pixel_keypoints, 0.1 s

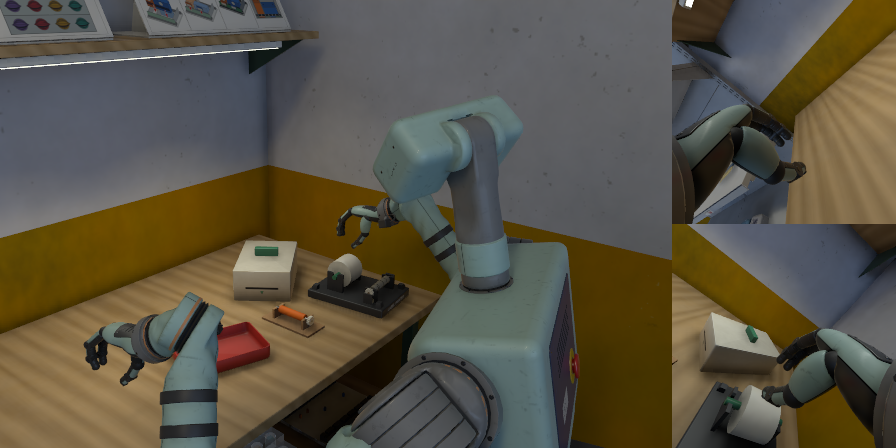R 28 34 1469, -44 79 43, -65 -61 46, 34, tips 13 16 104, 18 62 105, 3 63 105. L -333 217 914, -40 79 48, 82 53 -20, 34, tips 13 -16 104, 18 -62 105, 4 -63 105. Base. Camera 1502, 1 -94 -35

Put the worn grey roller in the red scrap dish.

R551469485535536494521518488t500500500i500500500m500500500 L297629500292732500263699501t500500500i500500500m500500500 B500500500
